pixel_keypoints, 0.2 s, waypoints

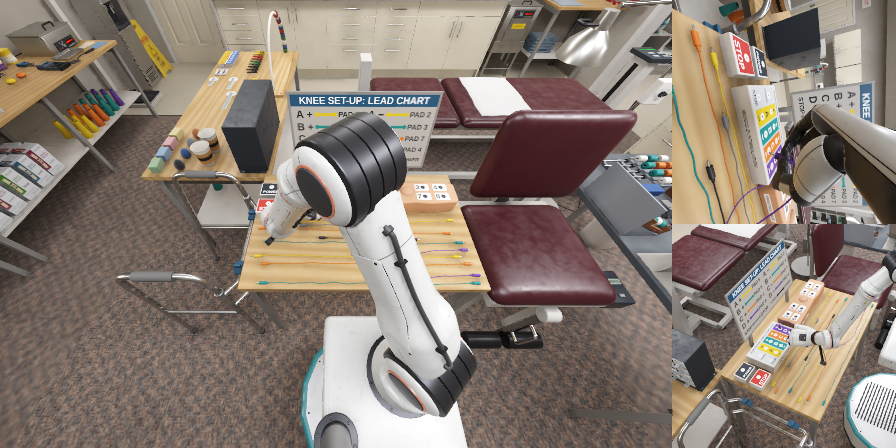R -66 -57 918, 58 18 79, -39 -80 47, 0, tips 25 54 155, 26 78 156, 9 64 89, -14 61 79, -31 59 72. Base. Head 0 54. Camera 864, 0 -58 -81

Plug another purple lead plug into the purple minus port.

R465461527490470517488464517t503518490i504483490m500500501r500500500l501500500
